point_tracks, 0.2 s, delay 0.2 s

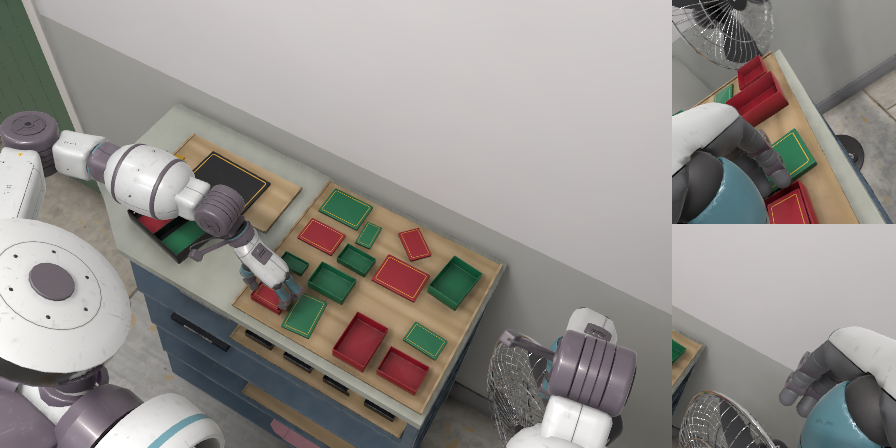R 344 215 1025, -3 58 82, 61 -64 47, 76, tips 22 10 153, 30 107 155, 6 106 155. L -153 158 1547, -1 56 83, -88 -40 26, 64, tips 20 -15 153, 30 -98 154, 6 -102 155. Base. Camera 2267, 3 -58 -81
0: (587.3, 329.1, 0.927)
1: (546.7, 388.3, 1.003)
2: (574.9, 341.8, 1.048)
3: (0.022, 0.010, 0.153)
4: (0.030, 0.107, 0.155)
5: (0.006, 0.106, 0.155)
10: (264.2, 265.3, 1.448)
11: (252.6, 284.0, 1.558)
12: (284.0, 299.7, 1.536)
13: (0.020, -0.015, 0.153)
14: (0.030, -0.098, 0.154)
15: (0.006, -0.102, 0.155)
base: (0.000, 0.000, 0.000)

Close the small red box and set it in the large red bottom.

0: (587.3, 329.1, 0.927)
1: (546.6, 388.3, 1.003)
2: (574.9, 341.7, 1.048)
4: (0.030, 0.106, 0.155)
5: (0.006, 0.106, 0.154)
10: (278.3, 252.5, 1.432)
11: (267.0, 274.4, 1.539)
12: (295.5, 286.1, 1.523)
13: (0.022, -0.021, 0.153)
14: (0.030, -0.093, 0.154)
15: (0.006, -0.095, 0.154)
